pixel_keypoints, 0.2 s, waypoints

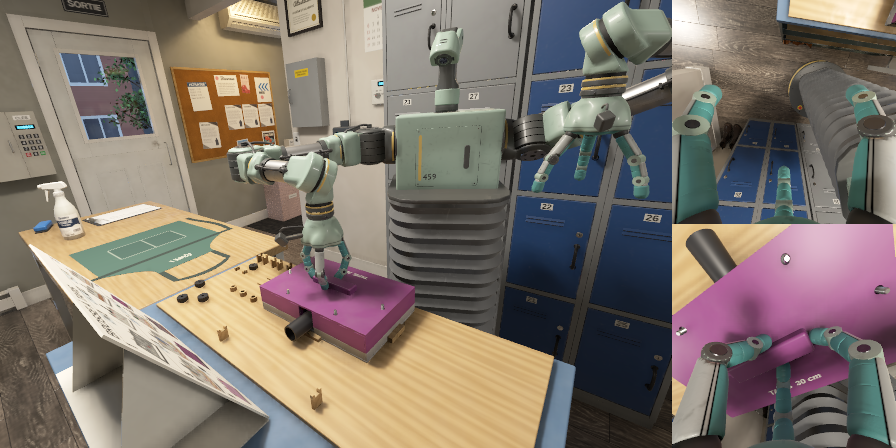R -21 123 711, 8 94 33, 16 -34 93, 43, tips 0 -25 146, 35 20 146, -21 11 146. L 461 -76 578, 7 94 34, -100 6 6, 142, tips 0 82 147, 71 -41 147, -71 -41 147. Base. Camera 445, -7 -94 -34

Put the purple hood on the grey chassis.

R483491488485578484491555494t500499499m500500499 L758336499 B500500500
